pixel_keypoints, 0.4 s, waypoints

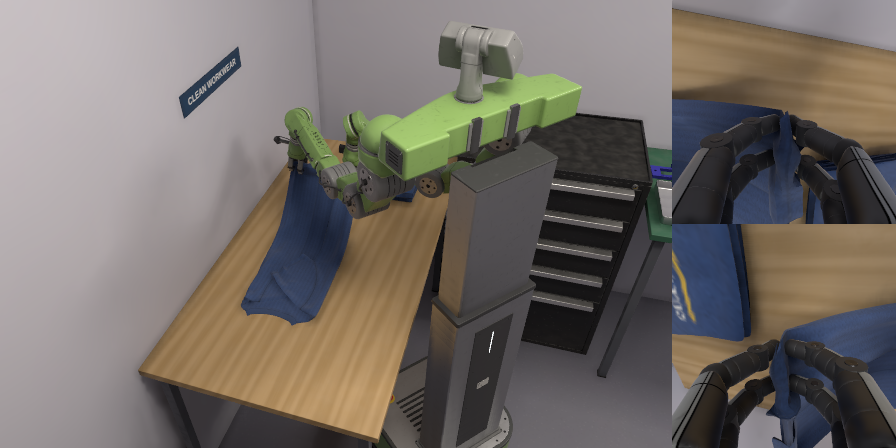R 60 -183 2017, -2 55 84, -28 80 -53, 1, tips 18 -9 147, 18 8 145, -18 9 144, -18 -10 145. L -138 -215 2071, -6 52 85, 27 -81 52, 0, tips 19 6 147, 18 -10 147, -18 -14 145, -18 4 146. Base. Camera 1344, -4 -77 -63

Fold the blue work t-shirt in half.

R519372497518401497518404501t500524486i500471483m500474486r500528484 L465364496464391497463395500t500474485i500534479m500529485r500470480 B500500500
